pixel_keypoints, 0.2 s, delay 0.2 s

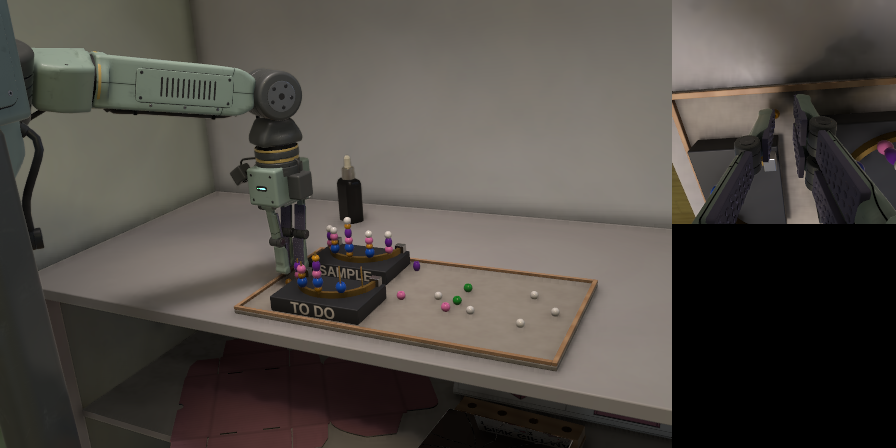R -72 52 1086, 8 95 31, 55 -30 78, 16. Base. Camera 431, -8 -95 -32

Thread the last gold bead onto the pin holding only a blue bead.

R445437490446559491461547491 B500500500
